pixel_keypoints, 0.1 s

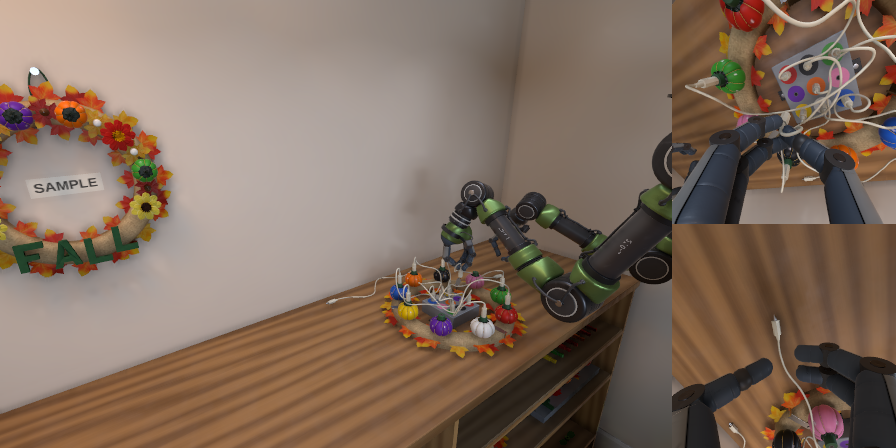R 611 127 1292, -3 94 34, 31 33 -89, 21, tips 0 -20 129, 12 18 130, -12 19 131. L 386 129 1098, 23 88 42, -97 24 3, 0, tips 0 4 145, 12 -10 147, -12 -1 145. Base. Camera 630, -3 -95 -31

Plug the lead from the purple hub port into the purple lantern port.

R669514503658554507669563499t500500500i500500500m500500500 L617520500617571499623568499t500489495i500511496m500506497 B500500500
